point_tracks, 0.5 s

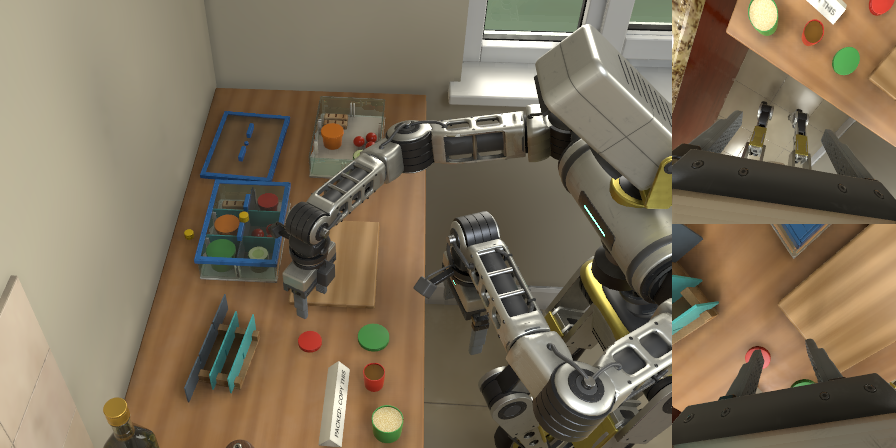R -46 143 1597, 2 69 72, 51 -63 59, 59. L 213 160 1416, 2 70 72, -26 -69 68, 110. Base. Camera 1305, -2 -69 -72
0: (308.4, 256.5, 1.511)
1: (300.0, 312.7, 1.574)
2: (321.7, 284.4, 1.621)
10: (468.3, 271.8, 1.330)
11: (448.1, 289.6, 1.460)
12: (475.7, 349.0, 1.372)
base: (0.000, 0.000, 0.000)

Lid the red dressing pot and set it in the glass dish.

0: (305.8, 284.7, 1.476)
1: (297.1, 341.1, 1.539)
2: (319.3, 311.4, 1.586)
10: (468.1, 271.8, 1.330)
11: (447.9, 289.5, 1.460)
12: (475.6, 349.0, 1.372)
